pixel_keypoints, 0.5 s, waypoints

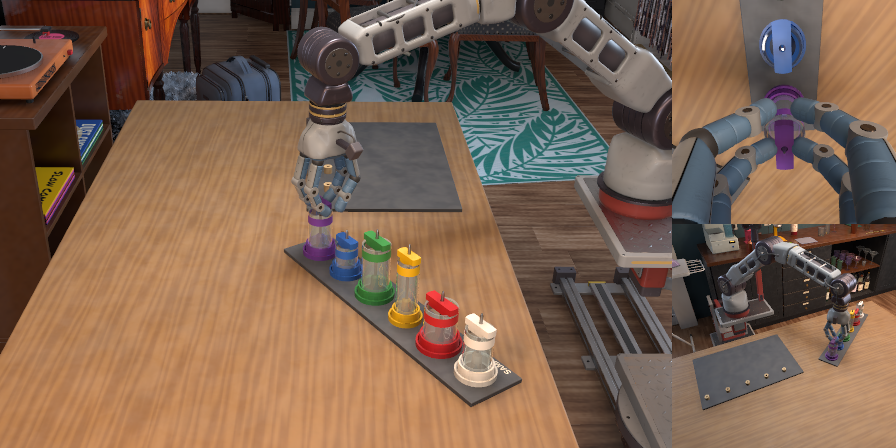R -16 -37 1432, -2 88 48, -83 26 -50, 10, tips 18 -13 147, 18 13 146, -18 14 146, -18 -14 146. Base. Camera 772, 1 -88 -48

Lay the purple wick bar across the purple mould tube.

R490377504496472503483478505t500500499i500500500m500489496r500512496 B500500500
